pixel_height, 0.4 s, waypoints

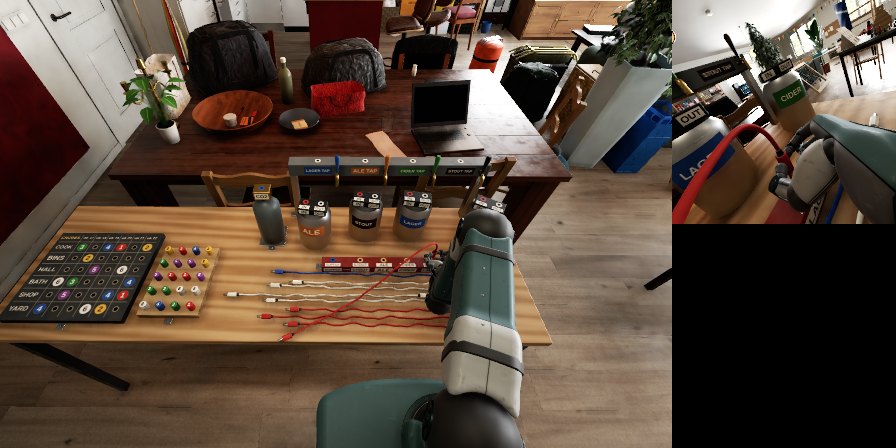R 342 877 621, -31 38 87, 95 4 32, 3, tips 18 35 106, 18 59 108, 6 45 62. Base. Camera 949, 0 76 65, 100 0 0

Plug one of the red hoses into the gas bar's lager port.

R430253065500500500497t502511495i502488493m500500500 B500500500
